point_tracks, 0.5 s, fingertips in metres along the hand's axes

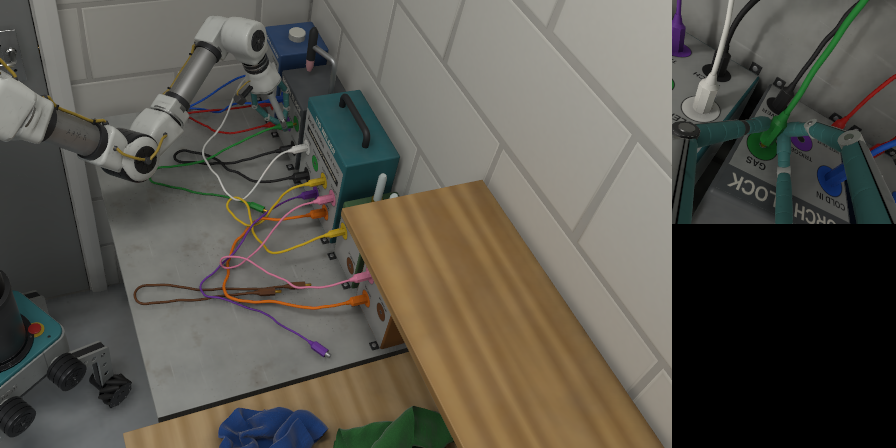R -137 -256 1835, 21 52 83, -39 -73 56, 7, tips 0 -22 198, 4 1 201, -3 2 200. Base. Camera 1372, 13 -65 -75
0: (266.7, 89.0, 1.736)
1: (282.5, 124.5, 1.828)
2: (278.8, 117.6, 1.843)
3 thumb: (0.000, -0.022, 0.198)
4 index: (0.004, 0.001, 0.201)
5 middle: (-0.003, 0.002, 0.200)
base: (0.000, 0.000, 0.000)

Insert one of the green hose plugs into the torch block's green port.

0: (267.4, 89.1, 1.737)
1: (288.4, 132.1, 1.812)
2: (276.3, 109.1, 1.861)
3 thumb: (0.000, 0.018, 0.180)
4 index: (-0.048, -0.028, 0.161)
5 middle: (0.049, -0.028, 0.160)
